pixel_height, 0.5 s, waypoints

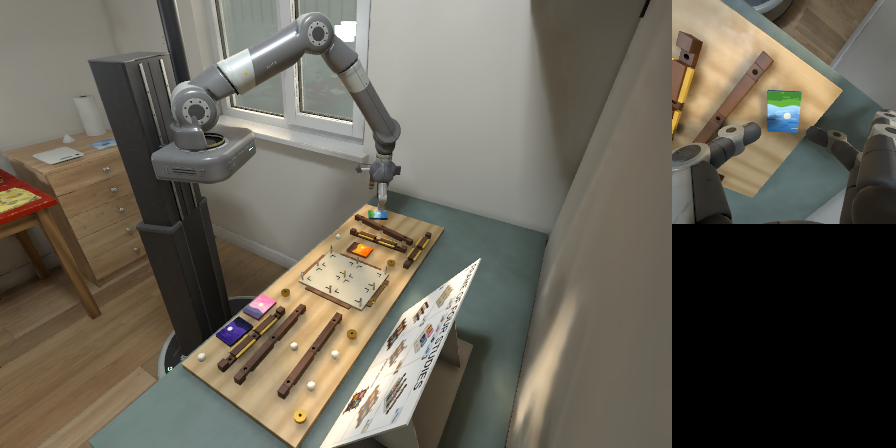R 178 647 1179, 0 100 0, 5 0 100, 57, tips 0 -42 166, 30 119 162, 0 39 167, -30 125 157. Base. Camera 729, 0 54 84, 100 -1 0

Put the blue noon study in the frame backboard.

R377213028500500500501t500500500i500505495m500500500r500500500 B500500500
